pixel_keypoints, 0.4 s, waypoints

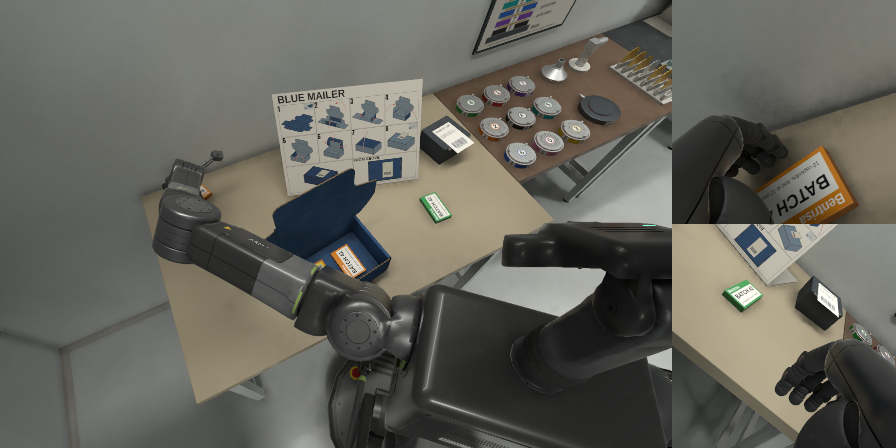R 560 69 847, -10 37 92, -54 -80 26, 50, tips 15 14 124, 21 79 126, 4 79 125, -12 80 122, -28 82 110. L -435 -87 1048, -1 51 86, 76 56 -33, 81, tips 15 1 124, 21 -95 126, 4 -95 125, -13 -95 121, -28 -96 106. Base. Camera 885, 1 -51 -86

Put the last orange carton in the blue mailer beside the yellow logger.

R765515501734556502716525499t500500500i500500500m500500500r500500500l500500500 L342420504367470505348446502t500494500i500505500m500506500r500506500l500505502 B500500500
